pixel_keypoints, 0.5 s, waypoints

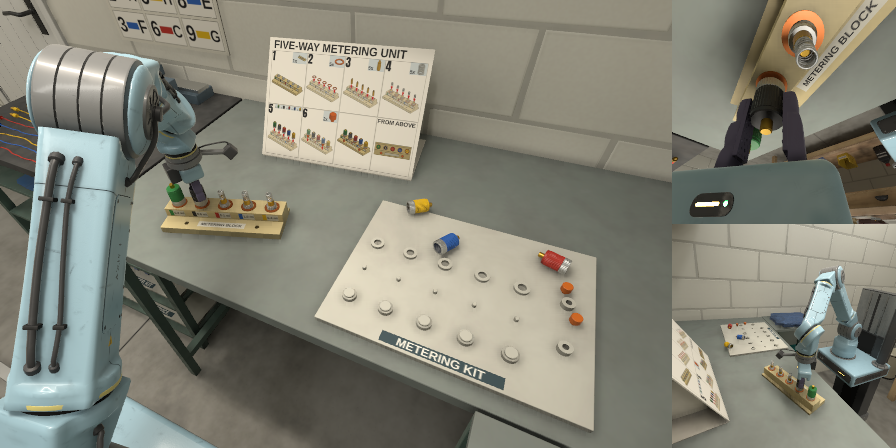R -299 -65 830, 6 70 71, 58 56 -60, 28. Base. Camera 599, -5 -71 -70

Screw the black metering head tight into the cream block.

R337387502364447499351464504 B500500500
